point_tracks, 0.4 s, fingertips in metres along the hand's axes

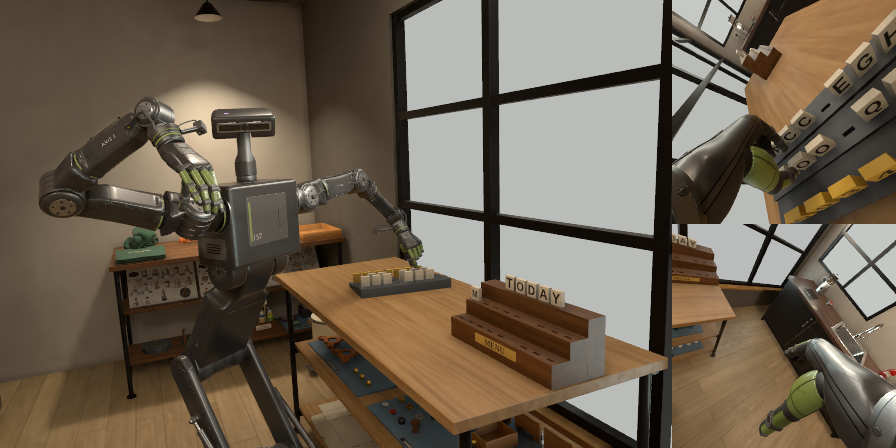R -283 -36 1014, 6 99 15, 79 5 -61, 96, tips 15 -12 123, 21 106 124, 4 106 125, -13 107 122, -28 104 102. L 318 166 2006, 31 94 13, -21 -7 98, 16, tips 15 -25 124, 15 -67 125, 6 -44 74, -10 -40 66, -22 -39 59. Base. Camera 566, -6 -99 -15
0: (193.0, 147.6, 0.997)
1: (182.1, 205.2, 1.050)
2: (216.6, 206.6, 0.979)
3 thumb: (0.015, -0.012, 0.123)
4 index: (0.021, 0.106, 0.124)
5 middle: (0.004, 0.106, 0.125)
6 ring: (-0.013, 0.107, 0.122)
7 little: (-0.028, 0.104, 0.102)
10: (403.9, 235.9, 1.991)
11: (410.7, 262.6, 2.024)
12: (413.9, 263.9, 1.989)
13 thumb: (0.015, -0.025, 0.124)
14 index: (0.015, -0.067, 0.125)
15 middle: (0.006, -0.044, 0.074)
16 ring: (-0.010, -0.040, 0.066)
17 little: (-0.022, -0.039, 0.059)
base: (0.000, 0.000, 0.000)

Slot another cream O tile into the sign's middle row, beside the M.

0: (193.1, 147.6, 0.997)
1: (182.2, 205.2, 1.050)
2: (216.8, 206.6, 0.979)
10: (404.2, 241.1, 1.992)
11: (411.2, 267.9, 2.022)
12: (413.6, 269.0, 1.996)
13 thumb: (0.015, -0.030, 0.124)
14 index: (0.016, -0.060, 0.125)
17 little: (-0.021, -0.039, 0.060)
